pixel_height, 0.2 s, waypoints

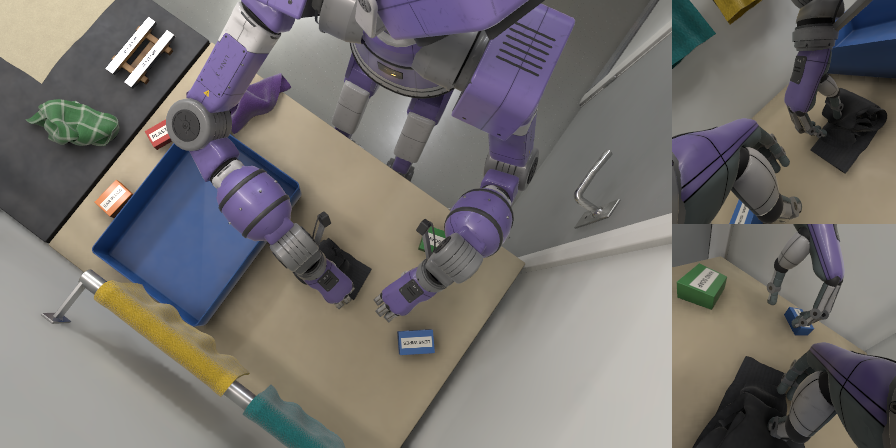R -6 1269 65, -7 100 6, 72 9 -69, 31, tips 15 24 124, 21 69 125, 4 70 125, -13 70 122. L 124 1218 37, 0 100 0, 78 0 62, 40, tips 15 -19 124, 21 -75 125, 4 -75 125, -12 -75 122. Base. Camera 1302, 0 99 15, 100 0 0

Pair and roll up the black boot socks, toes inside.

R332279041499500499520t500488500i500513500m500513500r500512500 L394291084500499500501t500500500i500499500m500500500 B500500500
